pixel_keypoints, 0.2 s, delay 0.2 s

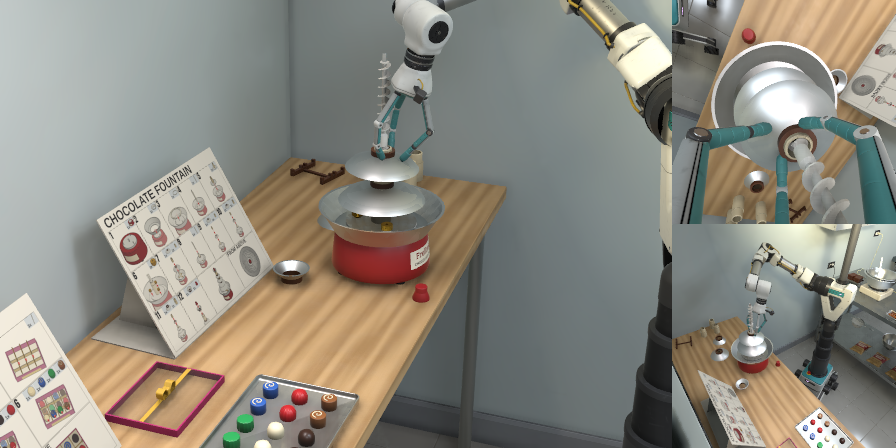R 120 -152 2271, -22 84 49, -89 -38 24, 45, tips 0 -24 198, 28 12 199, -28 13 199. Base. Camera 1078, 0 -91 -42

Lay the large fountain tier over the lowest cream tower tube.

R569321501566402502544390500t500500500i489499498m510498498 B500500500
